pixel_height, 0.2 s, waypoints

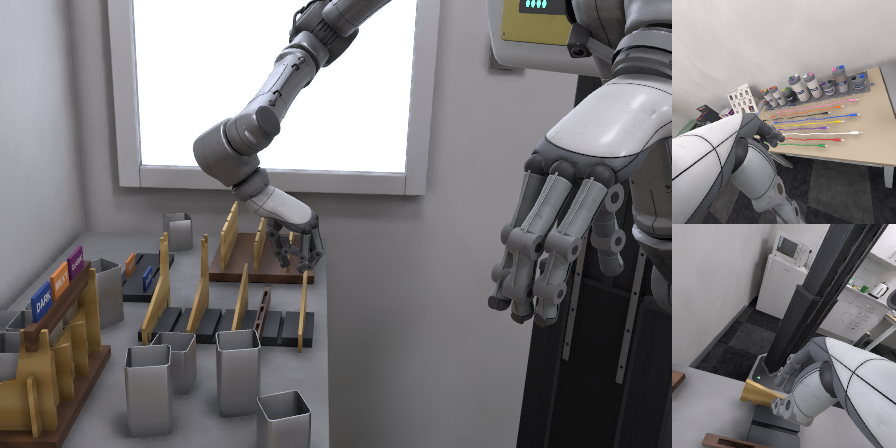R -56 437 1112, 2 98 20, 98 2 -20, 15, tips 16 35 134, 26 67 136, 6 66 135, -11 43 71. L 172 188 469, 0 100 0, 75 0 66, 104, tips 9 10 133, 25 -112 135, 6 -113 135, -11 -113 131. Base. Camera 560, 1 31 95, 100 -4 0

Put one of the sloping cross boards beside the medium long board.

R304269107501478498501t500500500i500500500m500499500r500500499 L561274372500500500500 B500500501
